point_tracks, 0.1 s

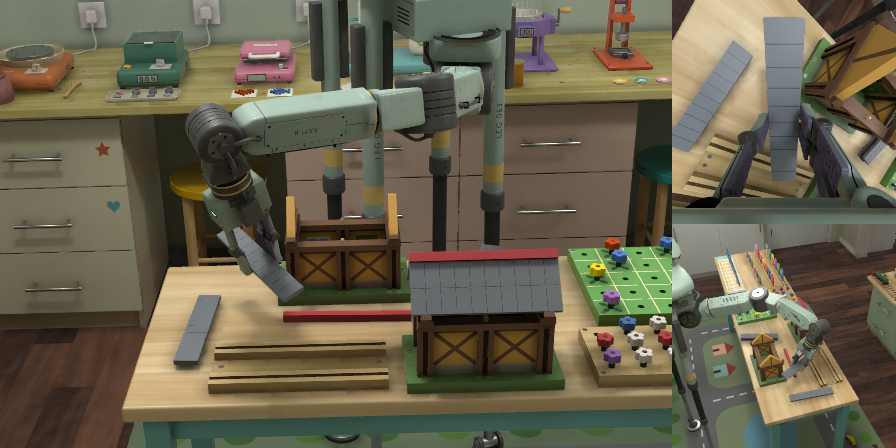R -125 50 1624, 20 73 66, 80 -51 32, 36. Base. Camera 831, -3 -91 -41
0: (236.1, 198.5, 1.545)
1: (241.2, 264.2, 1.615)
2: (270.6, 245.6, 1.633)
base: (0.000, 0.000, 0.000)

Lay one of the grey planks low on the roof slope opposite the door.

0: (250.7, 194.6, 1.540)
1: (260.7, 254.8, 1.618)
2: (280.3, 237.7, 1.634)
